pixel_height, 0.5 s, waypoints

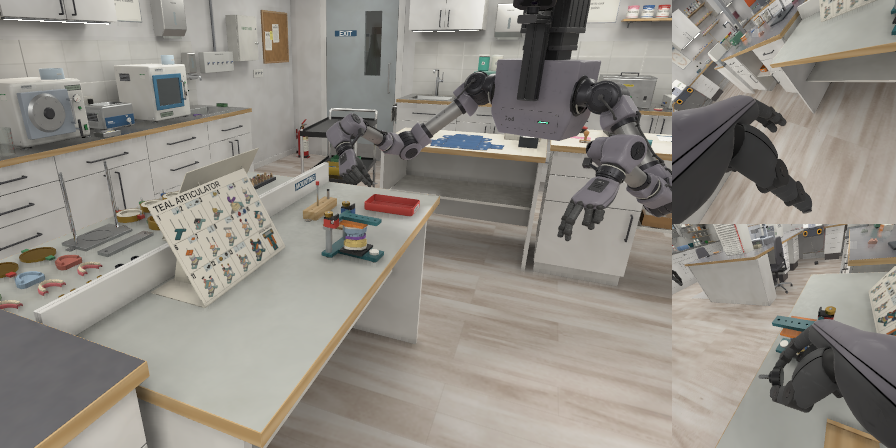R 113 455 1539, 66 74 -13, -33 12 -94, 12, tips 14 28 124, 22 64 126, 5 45 62, -12 42 56, -28 40 51. L 615 436 1054, 0 100 0, 85 0 53, 96, tips 15 10 124, 26 -103 125, 5 -104 125, -11 -40 66, -27 -37 59. Base. Camera 650, 0 37 93, 100 0 0

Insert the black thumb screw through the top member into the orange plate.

R367181195500500500488t503515496i499487495m500500500r500500500l500500500 L577229214t500500500i500500500m500500500r500500500l500500500 B499500594
